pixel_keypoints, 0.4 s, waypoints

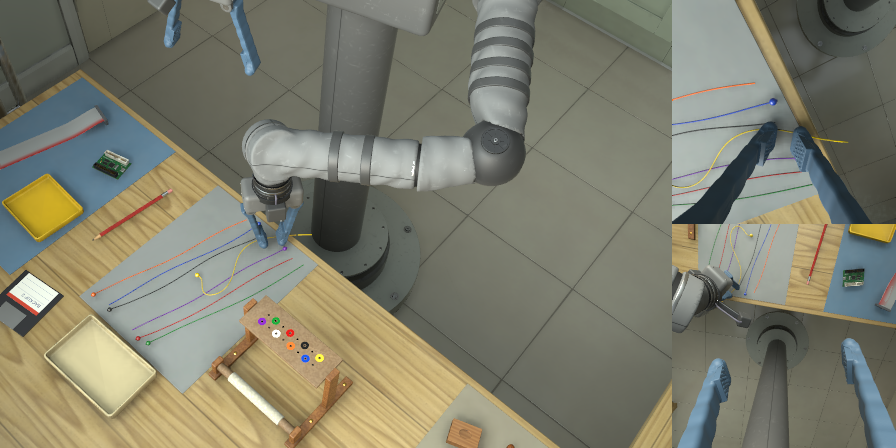R -194 -271 1124, -7 55 83, -93 -34 15, 124. L -117 23 1322, -8 55 83, 97 -15 19, 17. Camera 1937, 7 -55 -83

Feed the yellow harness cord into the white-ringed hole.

R370149500 L436464504442518503430521505
